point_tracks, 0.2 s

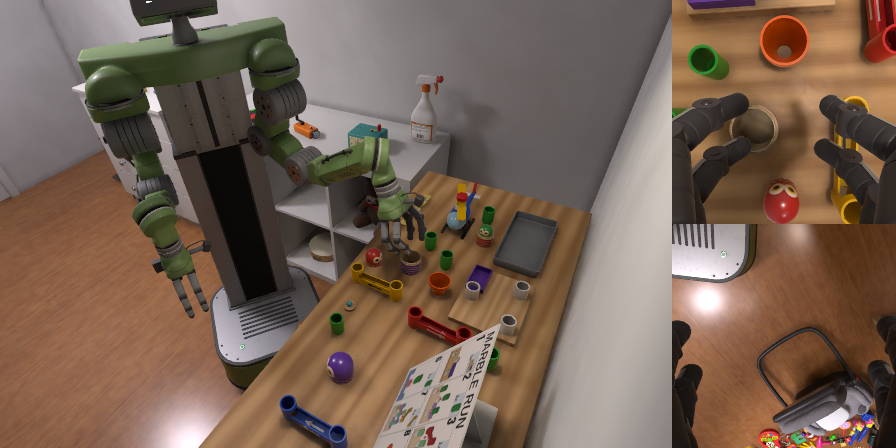R -380 176 1075, 10 77 64, 47 53 -71, 126, tips 18 -74 147, 18 74 147, -18 74 147, -18 -74 147. L 187 49 1054, 39 84 38, -62 54 -57, 49, tips 19 32 147, 18 -33 147, -18 -33 147, -18 32 147. Base. Camera 858, -8 -76 -64
0: (174.7, 257.6, 0.999)
1: (184.8, 272.9, 1.127)
2: (196.8, 308.8, 1.023)
3: (0.018, -0.074, 0.147)
4: (0.018, 0.074, 0.147)
5: (-0.018, 0.074, 0.147)
6: (-0.018, -0.074, 0.147)
10: (392.0, 201.8, 1.009)
11: (400.5, 249.6, 1.034)
12: (414.5, 234.5, 1.073)
13: (0.019, 0.032, 0.147)
14: (0.018, -0.033, 0.147)
15: (-0.018, -0.033, 0.147)
16: (-0.018, 0.032, 0.147)
base: (0.000, 0.000, 0.000)

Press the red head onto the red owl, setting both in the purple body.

0: (174.6, 257.5, 0.999)
1: (184.8, 273.0, 1.127)
2: (196.7, 308.8, 1.023)
10: (392.1, 201.7, 1.009)
11: (400.4, 249.6, 1.034)
12: (414.5, 234.3, 1.074)
14: (0.018, -0.032, 0.147)
15: (-0.018, -0.032, 0.147)
